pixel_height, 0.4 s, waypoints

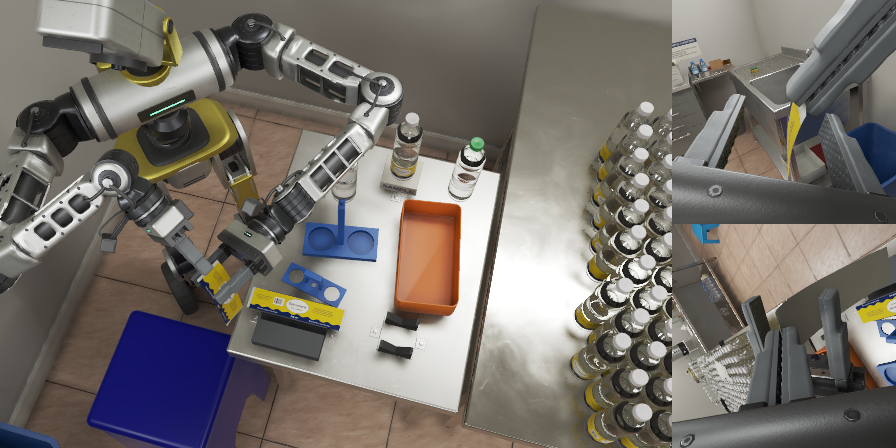R -222 1009 397, 58 64 -50, -49 76 42, 1. L -213 1038 372, -65 0 -76, -69 42 59, 60. Base. Camera 1393, 0 90 43, 100 0 0

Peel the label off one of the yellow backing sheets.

R202265384500500500499 L210286355500499500440 B500500500
